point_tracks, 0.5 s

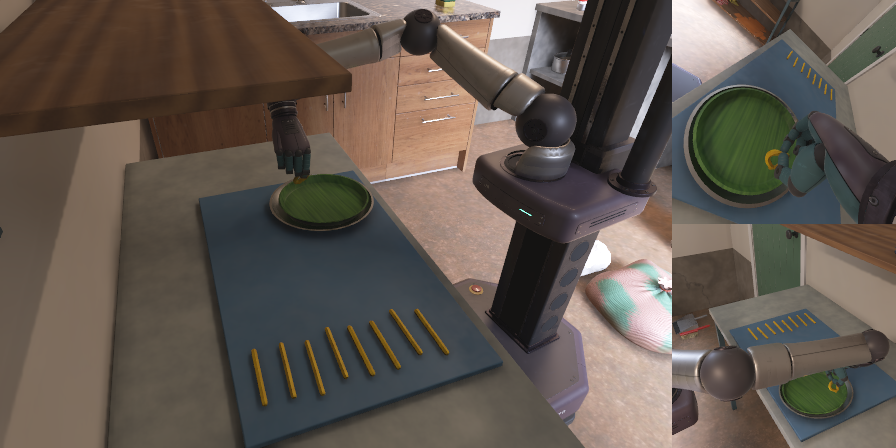R -81 -108 1016, 1 81 58, 33 55 -77, 0, tips 17 36 107, 19 50 108, 6 44 69, -10 41 62, -22 40 56. Base. Camera 586, -1 -81 -59
0: (296.7, 126.8, 0.946)
1: (298.5, 173.9, 1.023)
2: (300.8, 178.0, 1.008)
3: (0.017, 0.036, 0.107)
4: (0.019, 0.050, 0.108)
5: (0.006, 0.044, 0.069)
6: (-0.010, 0.041, 0.062)
7: (-0.022, 0.040, 0.056)
base: (0.000, 0.000, 0.000)

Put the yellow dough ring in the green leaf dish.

0: (291.3, 125.7, 0.964)
1: (293.4, 171.8, 1.043)
2: (295.7, 175.9, 1.027)
3: (0.018, 0.039, 0.106)
4: (0.020, 0.049, 0.107)
7: (-0.021, 0.040, 0.056)
